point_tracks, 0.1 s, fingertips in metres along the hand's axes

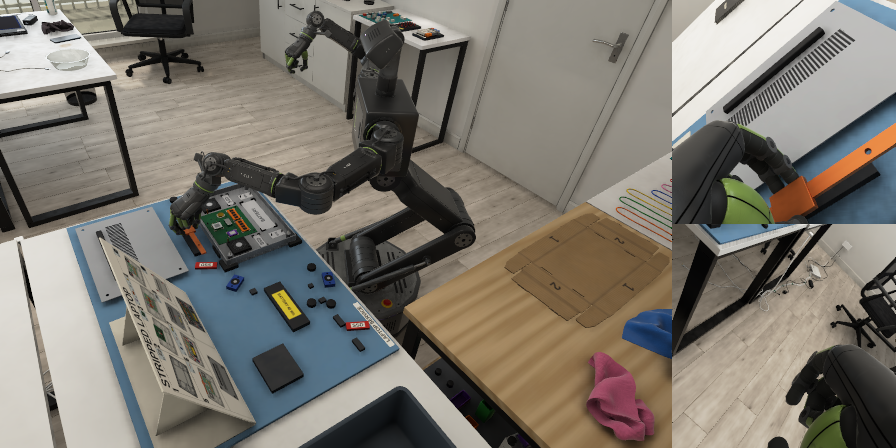R -163 -638 1928, -7 77 63, -71 40 -57, 17, tips 17 24 107, 17 70 108, 7 43 74, -10 40 66, -21 39 59. L -437 10 1346, -7 77 64, 83 -31 47, 25, tips 15 -27 124, 23 -67 125, 6 -67 126, -9 -40 61, -21 -40 55. Base. Camera 954, 7 -77 -64
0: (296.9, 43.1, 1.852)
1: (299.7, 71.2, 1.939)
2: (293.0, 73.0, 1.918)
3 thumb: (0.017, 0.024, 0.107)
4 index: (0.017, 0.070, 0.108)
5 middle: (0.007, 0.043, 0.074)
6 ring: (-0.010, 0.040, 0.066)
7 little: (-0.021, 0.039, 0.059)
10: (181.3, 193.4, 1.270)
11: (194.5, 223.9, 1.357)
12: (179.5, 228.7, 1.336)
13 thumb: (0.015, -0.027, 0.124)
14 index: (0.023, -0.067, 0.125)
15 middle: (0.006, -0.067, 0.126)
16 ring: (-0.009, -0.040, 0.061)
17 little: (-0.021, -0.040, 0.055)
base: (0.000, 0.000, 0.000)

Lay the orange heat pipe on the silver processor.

0: (296.9, 43.1, 1.852)
1: (299.7, 71.2, 1.939)
2: (292.9, 73.1, 1.918)
4 index: (0.018, 0.069, 0.108)
6 ring: (-0.010, 0.040, 0.065)
10: (190.4, 182.1, 1.266)
11: (200.8, 214.1, 1.350)
12: (190.7, 217.3, 1.336)
13 thumb: (0.016, -0.040, 0.121)
14 index: (0.023, -0.059, 0.124)
15 middle: (0.005, -0.059, 0.123)
16 ring: (-0.009, -0.040, 0.058)
17 little: (-0.021, -0.041, 0.053)
